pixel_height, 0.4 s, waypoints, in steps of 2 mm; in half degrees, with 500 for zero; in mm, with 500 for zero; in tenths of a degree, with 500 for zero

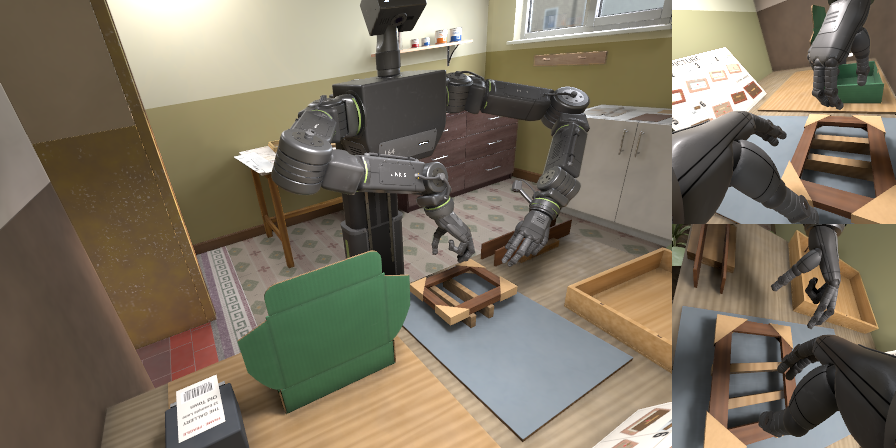R 212 465 731, -26 96 6, 93 26 -24, 46, tips 13 10 104, 20 68 105, 5 69 105, -8 34 56, -18 33 50. L 360 486 739, -49 87 9, 41 14 90, 80, tips 13 7 104, 20 -85 105, 5 -85 105, -8 -34 55, -18 -33 49. Base. Camera 1442, -6 43 90, 99 13 0

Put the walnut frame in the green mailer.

R444249488505541504501t500500500i500500500m500499500r500500501l500500500 L511252477511475531500t500500500i500500500m500500500r500500499l501500501 B500500500
